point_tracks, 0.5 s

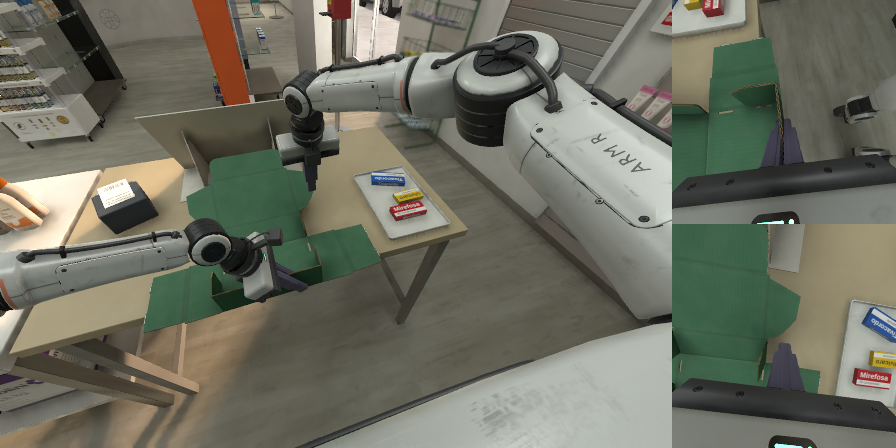R -66 -104 660, -5 47 88, 95 -25 19, 0. L -85 146 590, 47 45 76, 32 71 -62, 3. Base. Head -17 48. Camera 1357, 0 -67 -74
0: (308.0, 151.5, 0.554)
1: (306.6, 185.0, 0.658)
2: (313.8, 183.3, 0.662)
10: (265.4, 268.0, 0.499)
11: (300.7, 287.9, 0.583)
12: (298.5, 279.7, 0.597)
base: (0.000, 0.000, 0.000)
head: (-0.295, 0.838)

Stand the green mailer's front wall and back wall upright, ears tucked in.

0: (304.4, 157.9, 0.565)
1: (303.6, 189.7, 0.669)
2: (310.7, 188.0, 0.673)
10: (265.7, 268.6, 0.501)
11: (301.0, 288.1, 0.585)
12: (299.1, 280.9, 0.597)
head: (-0.293, 0.836)
